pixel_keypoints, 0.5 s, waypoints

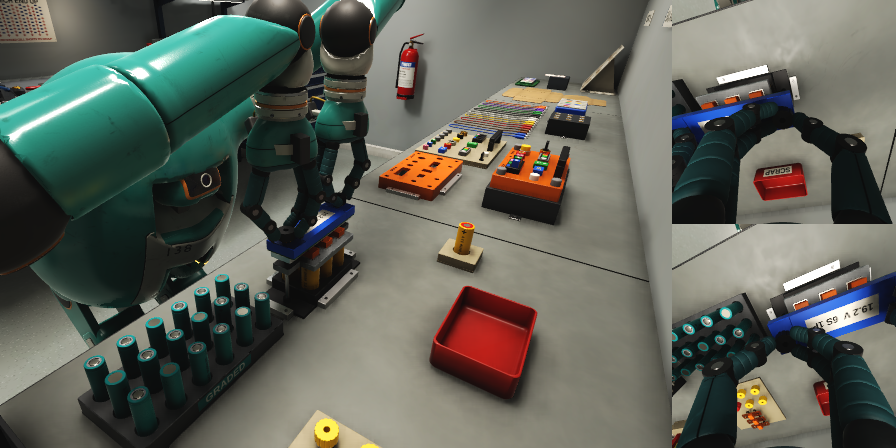R -68 4 526, -4 88 48, 76 -28 58, 15, tips 0 -17 145, 12 14 146, -12 15 146. L 6 -48 634, -4 88 47, 73 -29 61, 14, tips 0 17 144, 12 -14 146, -12 -15 146. Base. Camera 383, 4 -88 -47

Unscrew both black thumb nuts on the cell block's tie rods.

R447371500430502518467503484t500493500i500509500m500507500 L507340498518453486488453512t500507500i500491500m500492500 B500500500
